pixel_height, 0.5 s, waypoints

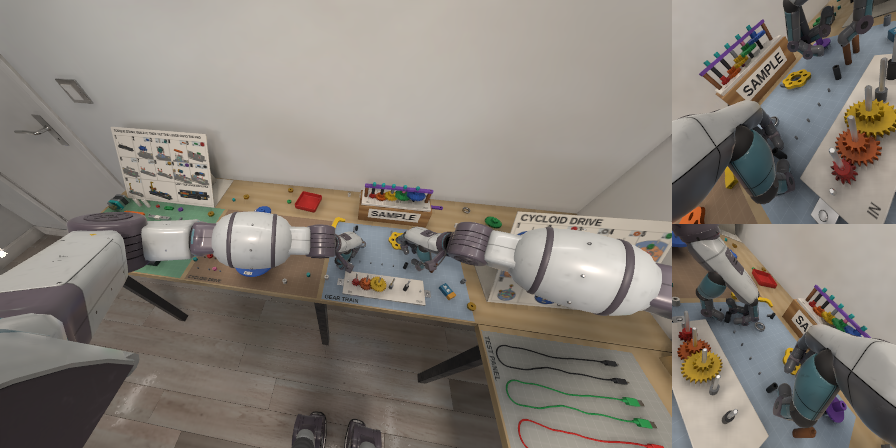R 249 647 397, 0 100 -1, -37 1 93, 10, tips 24 37 133, 26 80 135, 9 54 93. L 46 713 431, 0 100 0, -61 0 -79, 9, tips 24 -37 133, 26 -78 134, 9 -54 93. Base. Head 9 50. Camera 711, 0 76 65, 100 0 0

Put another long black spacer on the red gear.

R409257063t500500500i500500500m500500500 L347259000500500500495t500499500i500508501m499500500 B500500500
